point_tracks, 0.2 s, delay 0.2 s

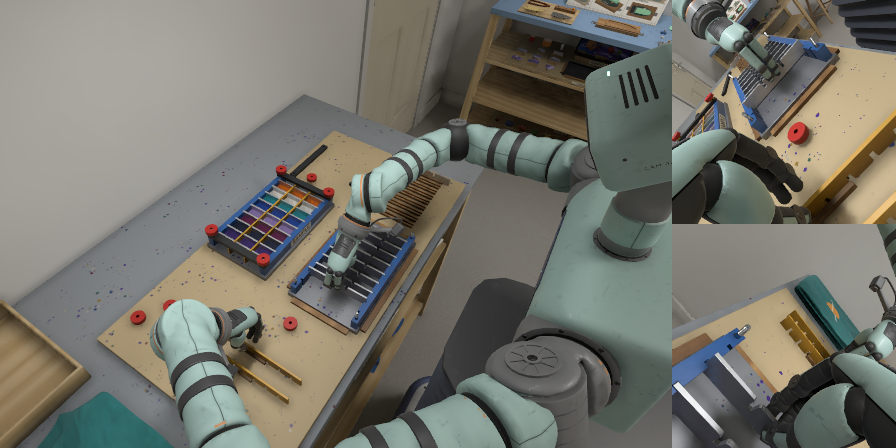R 2 121 871, -13 67 73, -53 58 -62, 0, tips 13 33 104, 20 45 105, 5 46 105. L -163 218 779, -5 67 74, -54 60 -59, 11, tips 12 -27 105, 20 -51 105, 6 -51 105. Base. Camera 784, 5 -68 -73
0: (344.3, 244.7, 0.784)
1: (338.4, 277.9, 0.878)
2: (333.4, 284.3, 0.865)
3: (0.013, 0.033, 0.104)
4: (0.020, 0.045, 0.105)
5: (0.005, 0.046, 0.105)
10: (239.5, 306.3, 0.691)
11: (241.5, 346.9, 0.770)
12: (252.5, 334.1, 0.788)
13: (0.012, -0.027, 0.105)
14: (0.020, -0.051, 0.105)
15: (0.006, -0.051, 0.105)
base: (0.000, 0.000, 0.000)

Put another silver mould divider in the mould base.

0: (343.2, 249.5, 0.794)
1: (337.7, 281.9, 0.888)
2: (332.7, 288.3, 0.876)
3: (0.015, 0.043, 0.101)
4: (0.019, 0.040, 0.103)
5: (0.005, 0.041, 0.103)
10: (239.5, 306.2, 0.691)
11: (241.4, 346.9, 0.770)
12: (252.6, 333.9, 0.789)
15: (0.005, -0.051, 0.105)
